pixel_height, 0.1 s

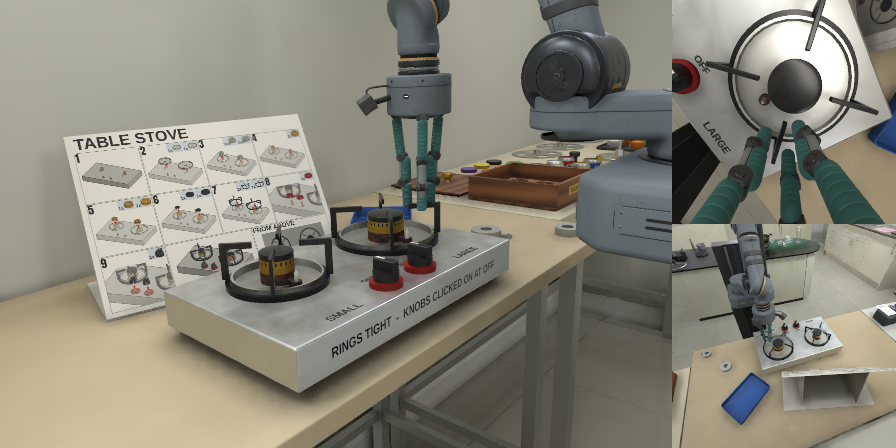R 127 221 912, 0 100 0, -86 0 50, 28. Camera 356, -1 27 96, 100 5 0

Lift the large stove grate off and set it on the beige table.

R419203127500500500472
